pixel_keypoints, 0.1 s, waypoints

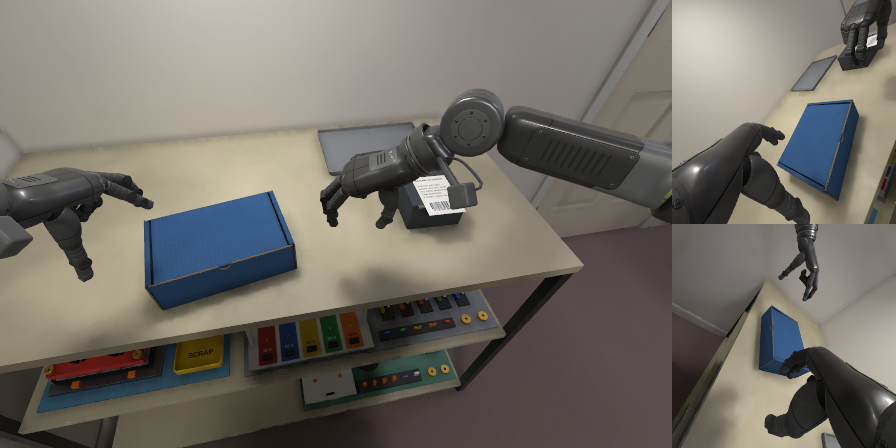R 35 -8 535, -13 60 79, -99 -12 -7, 62, tips 15 8 124, 24 84 125, 6 85 125, -10 40 66, -21 39 60. L -300 14 447, 3 55 83, -31 80 -52, 96, tips 15 12 123, 24 -106 124, 6 -106 125, -10 -40 66, -21 -39 59. Base. Head -13 42. Camera 526, 2 -68 -73

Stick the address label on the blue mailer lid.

R587423464568498484536473491t500513500i500491500m500492500r500499499l500500500 L194446537236585528286479529t500499500i500500499m500500500r500500500l500500500 B500500500 E499500
